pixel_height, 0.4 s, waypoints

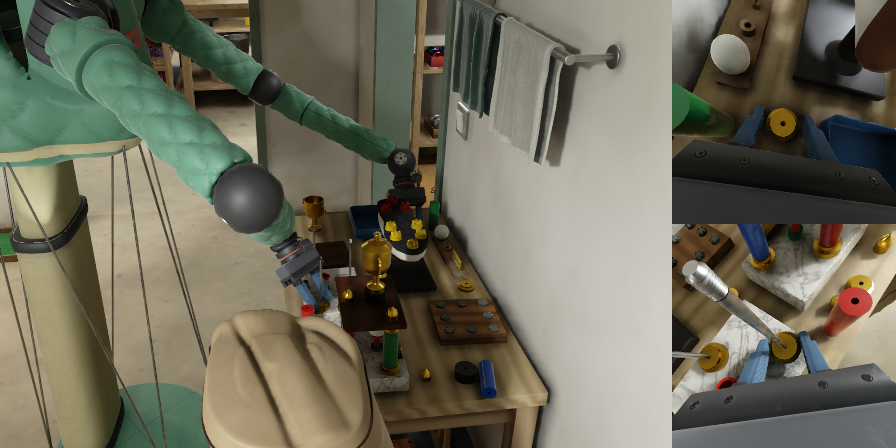R -39 923 1365, 53 76 -38, -60 1 -80, 43. L 216 963 1804, 9 76 -64, -99 0 -14, 53. Base. Camera 980, 0 46 89, 100 0 0

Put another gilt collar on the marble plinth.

R320300057500500501512 L409228017500499500450 B500500500
